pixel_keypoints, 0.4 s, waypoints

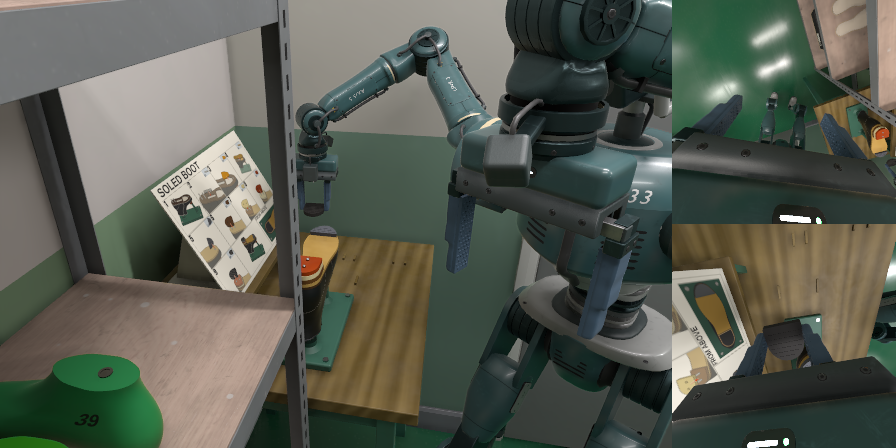R -51 -47 1202, 1 89 46, 99 6 -13, 49. L 149 50 410, 1 89 45, -66 -34 68, 110. Base. Camera 730, -1 -89 -45

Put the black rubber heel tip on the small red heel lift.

R470404367458483372487485372 L706379500 B500500500
